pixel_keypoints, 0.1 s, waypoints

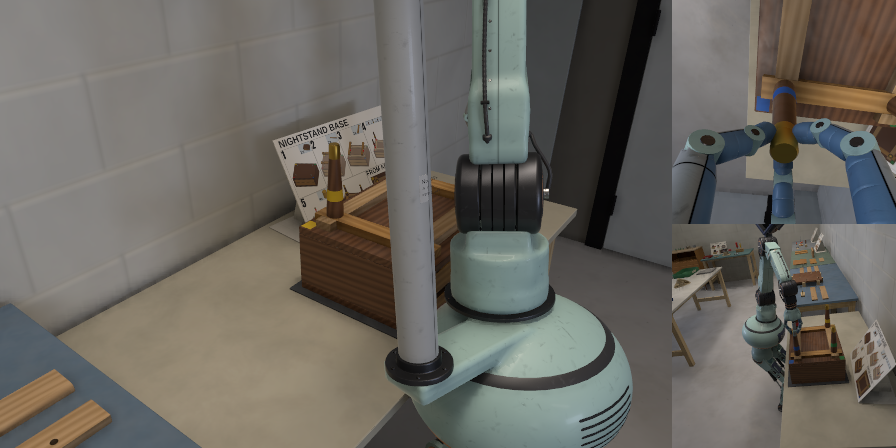R 335 -198 1269, 2 88 47, -49 -40 77, 16, tips 0 -16 145, 14 9 145, -13 7 146. Base. Camera 752, -1 -88 -47

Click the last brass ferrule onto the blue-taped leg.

R656282499654365504647361494t500508495i488493493m512494492 B500501500
